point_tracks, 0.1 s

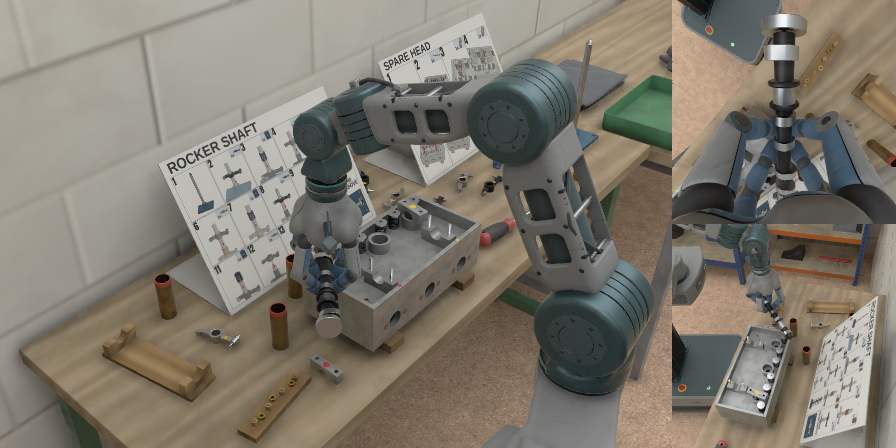R -16 87 1158, -1 83 56, -74 -38 55, 21, tips 0 -20 155, 20 0 156, 0 21 156, -20 0 156. Base. Camera 908, -1 -82 -57
0: (325.2, 214.2, 1.091)
1: (334.7, 284.3, 1.146)
2: (315.3, 273.1, 1.169)
3: (0.000, -0.020, 0.155)
4: (0.020, 0.000, 0.156)
5: (0.000, 0.021, 0.156)
6: (-0.020, 0.000, 0.156)
base: (0.000, 0.000, 0.000)

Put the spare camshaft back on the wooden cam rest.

0: (302.3, 218.9, 1.082)
1: (309.5, 286.7, 1.143)
2: (295.5, 280.7, 1.155)
3: (0.000, 0.000, 0.145)
4: (-0.010, 0.000, 0.136)
5: (0.000, -0.010, 0.136)
6: (0.011, 0.000, 0.136)
